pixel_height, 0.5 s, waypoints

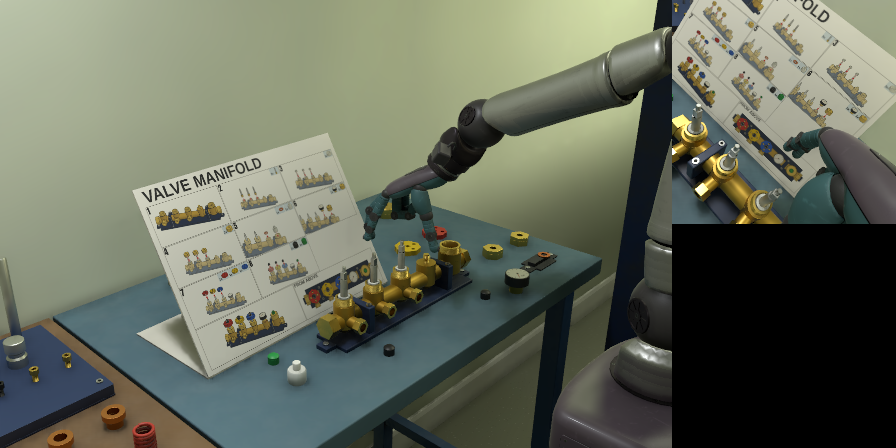R 105 499 1129, -6 99 -12, -89 0 46, 96, tips 15 -12 123, 23 106 124, 6 107 125, -10 40 66, -21 39 59. Base. Camera 632, 0 38 92, 100 1 0

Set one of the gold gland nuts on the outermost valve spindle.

R402167259t500500500i500500500m500499499r500500499l500500499
